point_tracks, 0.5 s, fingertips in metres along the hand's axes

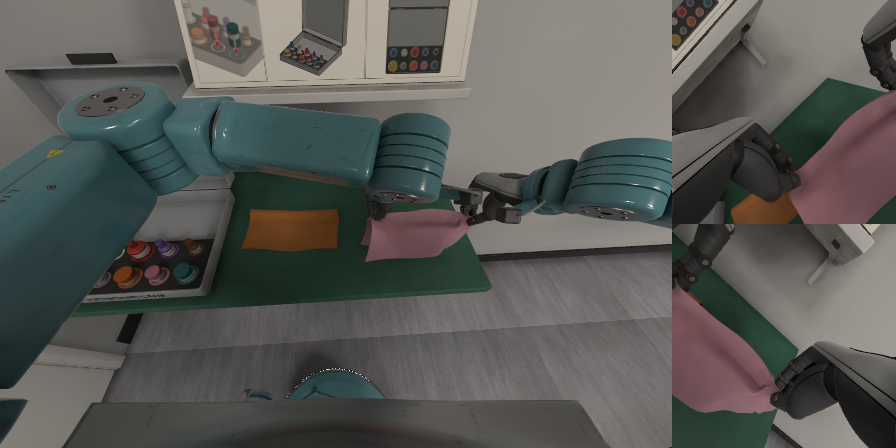R 270 -14 450, 0 58 81, -4 -81 58, 2, tips 16 39 123, 22 56 125, 4 57 125. L 78 -30 433, 0 59 81, 4 81 -58, 0, tips 16 -31 124, 22 -44 123, 5 -42 123. Base. Camera 490, 0 -59 -81
0: (507.1, 169.7, 0.353)
1: (471.8, 220.5, 0.444)
2: (467.5, 211.9, 0.456)
3 thumb: (0.016, 0.039, 0.123)
4 index: (0.022, 0.056, 0.125)
5 middle: (0.004, 0.057, 0.125)
10: (387.3, 156.3, 0.336)
11: (376.2, 211.6, 0.427)
12: (374.6, 203.7, 0.439)
13 thumb: (0.016, -0.031, 0.124)
14 index: (0.022, -0.044, 0.123)
15 middle: (0.005, -0.042, 0.123)
base: (0.000, 0.000, 0.000)

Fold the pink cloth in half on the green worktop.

0: (498.7, 177.3, 0.371)
1: (466.2, 224.3, 0.462)
2: (462.6, 216.6, 0.474)
3 thumb: (0.017, 0.056, 0.117)
4 index: (0.020, 0.042, 0.120)
5 middle: (0.004, 0.050, 0.122)
10: (383.0, 165.7, 0.360)
11: (373.6, 216.3, 0.451)
12: (372.2, 208.6, 0.463)
13 thumb: (0.018, -0.051, 0.117)
14 index: (0.019, -0.033, 0.118)
15 middle: (0.005, -0.040, 0.122)
